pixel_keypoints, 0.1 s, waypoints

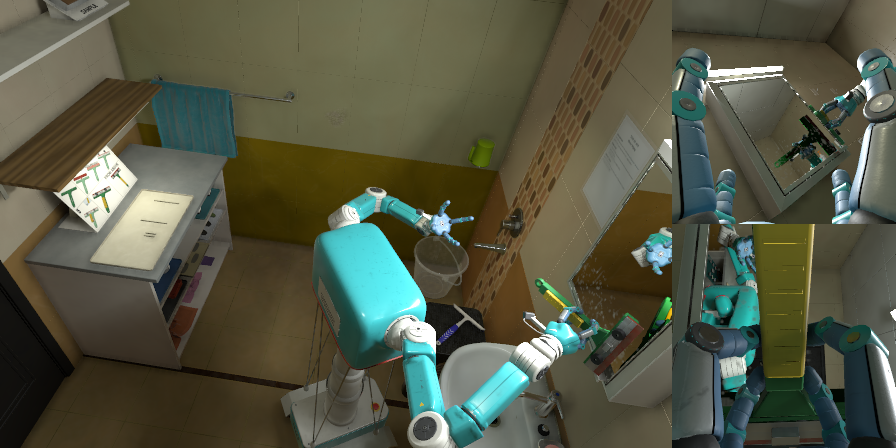R 634 252 1096, 83 -34 43, 42 -10 -90, 37, tips 0 -25 121, 25 0 122, 0 26 121, -25 0 121. L 404 -2 1482, 21 -3 -98, -95 23 -22, 126, tips 0 73 123, 73 0 123, 0 -73 123, -73 0 123. Base. Camera 1541, 7 -73 -68

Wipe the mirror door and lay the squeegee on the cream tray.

R715679498736646492752648503t500529482i461493469m498465479r538493473 L599499500595505501633490500t500500500i500500500m500500500r500500500 B500500501
